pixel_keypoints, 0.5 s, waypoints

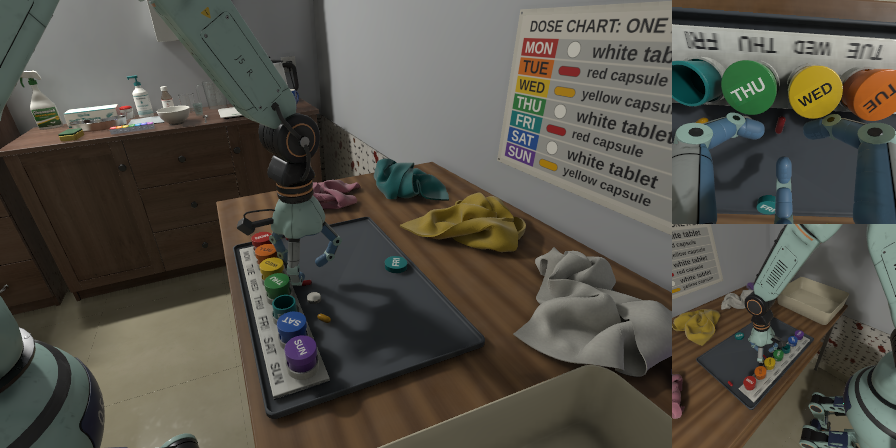R -59 85 694, 5 88 48, 13 -48 87, 46, tips 0 -32 132, 27 16 132, -27 15 132. Camera 1220, -6 -88 -48

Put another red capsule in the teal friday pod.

R461489507463588511472560503t500505500i496498500m504497500
